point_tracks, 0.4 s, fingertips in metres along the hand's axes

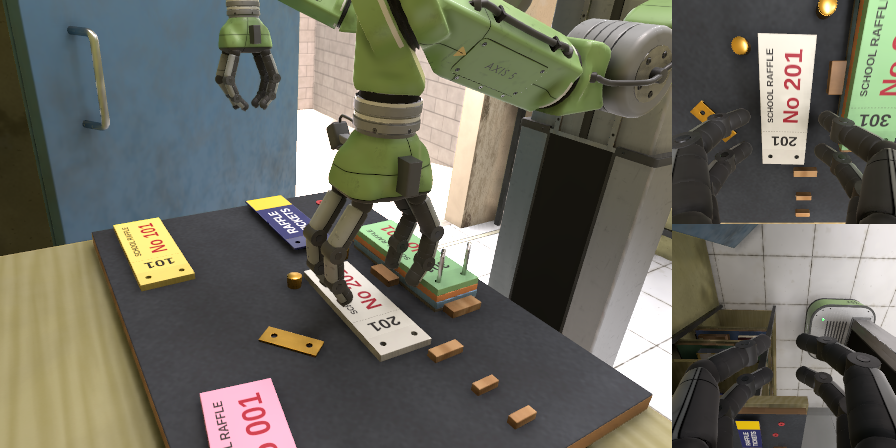R -165 -234 975, 2 95 33, 83 -20 52, 23, tips 18 -20 147, 18 20 147, -18 20 147, -18 -20 147. L 35 50 517, -6 90 43, 87 -16 46, 64, tips 18 40 147, 18 -40 147, -18 -40 147, -18 40 147. Base. Camera 1235, 6 -90 -43
0: (244.0, 33.6, 0.936)
1: (238.3, 101.3, 0.964)
2: (259.1, 99.7, 0.986)
3 thumb: (0.018, -0.020, 0.147)
4 index: (0.018, 0.020, 0.147)
5 middle: (-0.018, 0.020, 0.147)
6 ring: (-0.018, -0.020, 0.147)
10: (381.3, 159.3, 0.465)
11: (403.3, 263.9, 0.537)
12: (333.5, 281.2, 0.498)
13 thumb: (0.018, 0.040, 0.147)
14 index: (0.018, -0.040, 0.147)
15 middle: (-0.018, -0.040, 0.147)
16 ring: (-0.018, 0.040, 0.147)
base: (0.000, 0.000, 0.000)

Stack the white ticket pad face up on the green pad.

0: (244.3, 33.5, 0.936)
1: (238.6, 101.2, 0.964)
2: (259.3, 99.7, 0.986)
10: (379.1, 184.0, 0.477)
11: (400.8, 283.1, 0.548)
12: (332.5, 301.4, 0.510)
15 middle: (-0.018, -0.041, 0.147)
